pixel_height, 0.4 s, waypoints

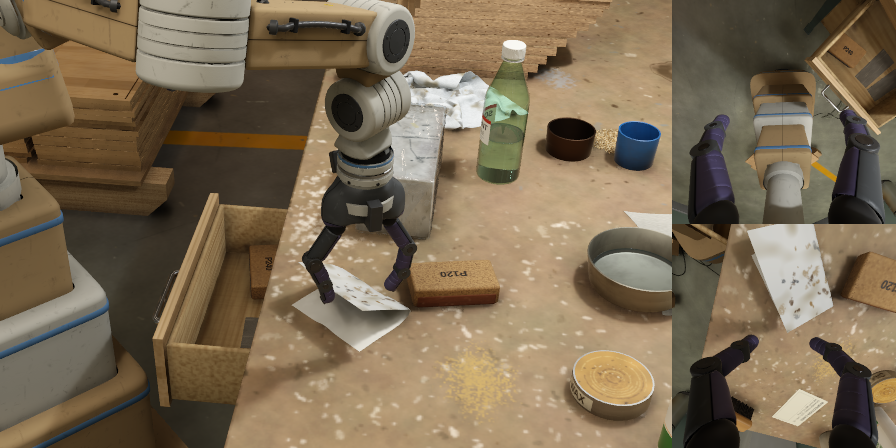R 41 692 876, 0 100 0, 95 0 31, 60, tips 0 -38 146, 0 38 147. L -276 642 1343, 0 100 0, 63 0 -78, 126, tips 0 75 146, 0 -74 147. Camera 962, 1 57 82, 100 -2 0

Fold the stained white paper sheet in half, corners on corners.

R365272264500435500499t500500500i500500500 L143063320500500500500
